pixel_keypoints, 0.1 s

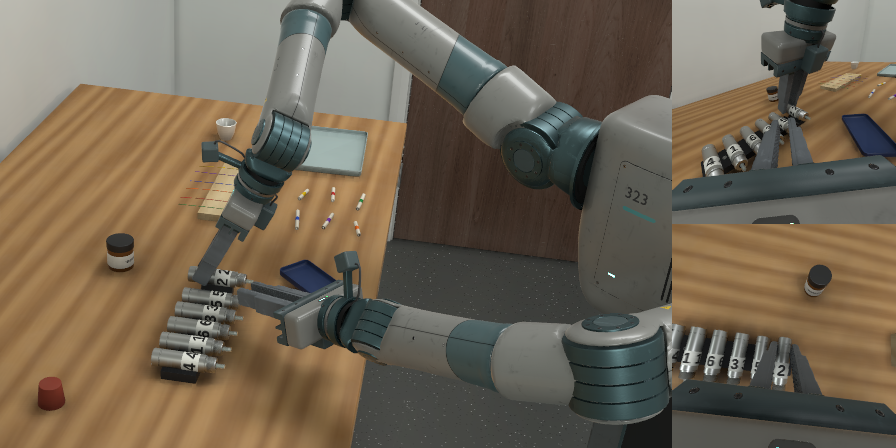R -204 72 1552, -49 73 47, 13 -47 87, 24. L -123 103 1465, -72 -14 68, 69 -31 66, 16. Camera 876, 8 -87 -48

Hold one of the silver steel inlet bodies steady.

R403470488368557500373548486 L474627500426597500408610500
